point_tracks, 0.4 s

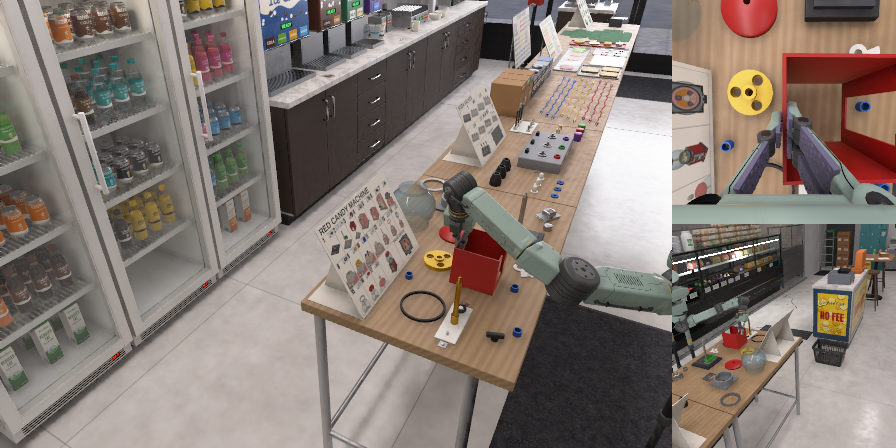R 381 56 1516, 19 63 75, 86 25 -44, 4. Base. Camera 998, -3 -85 -53
0: (459.2, 216.1, 1.427)
1: (455.7, 240.4, 1.522)
2: (463.3, 242.5, 1.511)
base: (0.000, 0.000, 0.000)

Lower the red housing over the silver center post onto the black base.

0: (472.8, 185.1, 1.420)
1: (469.3, 211.6, 1.514)
2: (475.8, 213.2, 1.505)
